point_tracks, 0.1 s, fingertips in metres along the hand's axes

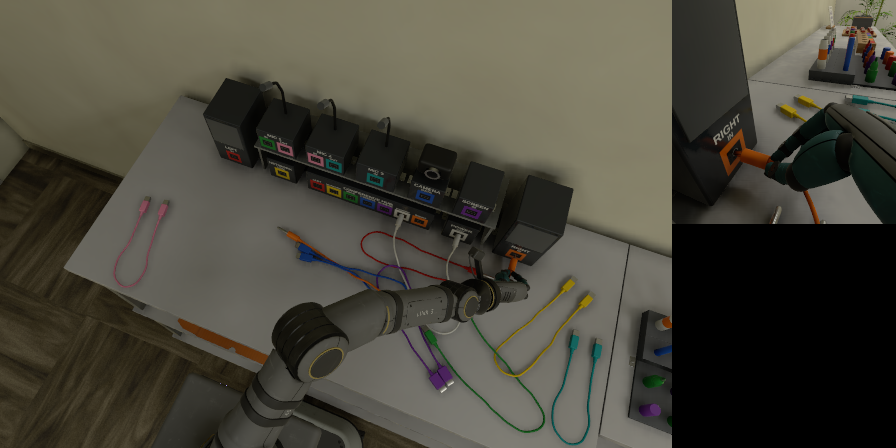R 367 106 1010, 27 -30 91, 93 34 -16, 0, tips 13 33 104, 14 46 105, 6 36 60. Base. Camera 1000, -1 -42 -91
0: (513.3, 298.7, 0.901)
1: (504.8, 271.6, 1.012)
2: (514.2, 275.0, 1.009)
3 thumb: (0.013, 0.033, 0.104)
4 index: (0.014, 0.046, 0.105)
5 middle: (0.006, 0.036, 0.060)
base: (0.000, 0.000, 0.000)

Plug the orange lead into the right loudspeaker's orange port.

0: (513.3, 296.0, 0.903)
1: (504.8, 269.3, 1.015)
2: (514.2, 272.6, 1.011)
3 thumb: (0.015, 0.046, 0.099)
4 index: (0.016, 0.034, 0.100)
5 middle: (0.005, 0.036, 0.057)
